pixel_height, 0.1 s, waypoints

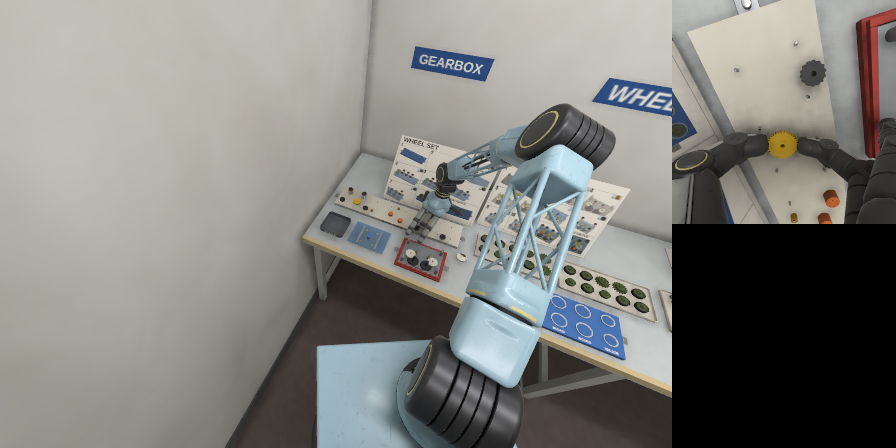R 416 925 748, -3 100 -4, -71 -5 -70, 32, tips 0 -30 158, 30 120 161, 0 25 160, -30 120 161. Base. Camera 930, 0 78 63, 100 0 0

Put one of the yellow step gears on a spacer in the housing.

R428222011500500501485t500503499i500495504m500496499r500495503 B500500499
